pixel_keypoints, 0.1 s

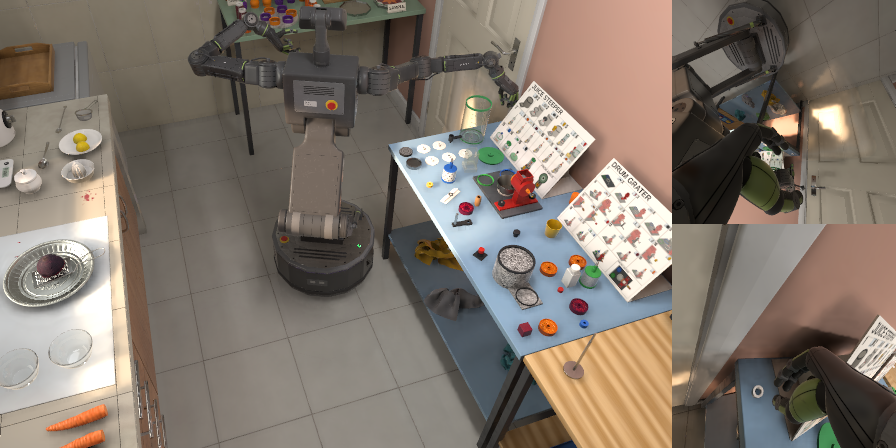R 759 -540 2538, -1 72 69, 93 27 -26, 10, tips 15 35 124, 24 60 126, 7 61 125, -10 40 65, -21 39 59. L -179 -825 2554, 95 -21 24, -14 -95 -29, 61, tips 15 -9 124, 24 -84 125, 6 -85 125, -10 -40 66, -22 -39 60. Base. Camera 1569, 0 -69 -72

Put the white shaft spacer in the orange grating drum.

R673289504661322507673326504t500486501i499512499m500511501r500500501l500500501 L434231500458214501461237499t500500500i500499500m500499500r500500500l500500500 B500500500
